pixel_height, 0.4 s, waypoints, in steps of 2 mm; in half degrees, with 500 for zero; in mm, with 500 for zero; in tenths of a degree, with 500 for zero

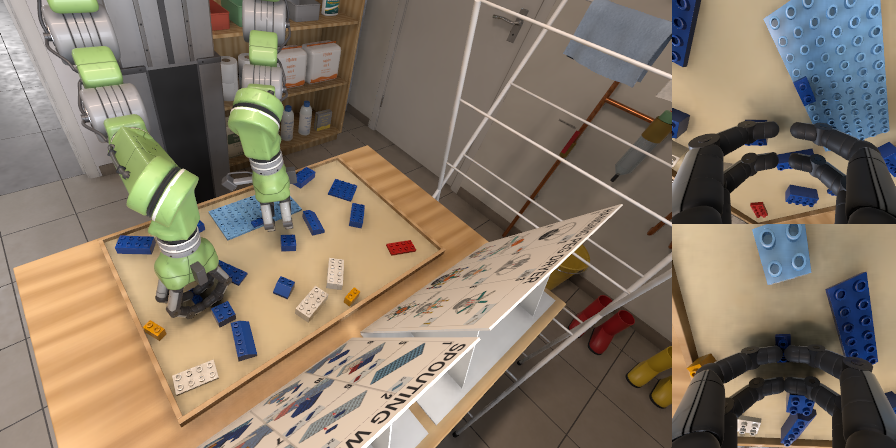R -164 594 342, 8 99 -8, 71 0 70, 1, tips 18 -9 131, 18 9 131, -18 6 130, -18 -6 130. L -39 559 537, 19 98 3, -16 0 99, 10, tips 18 13 130, 18 -13 130, -18 -13 130, -18 13 130. Base. Camera 1448, 11 71 69, 99 -15 0

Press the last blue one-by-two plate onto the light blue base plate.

R198301428500500500499t500504498i500493497m500495498r500505498 L307235450502599510501t500500500i500500500m500500500r500500500 B500500500
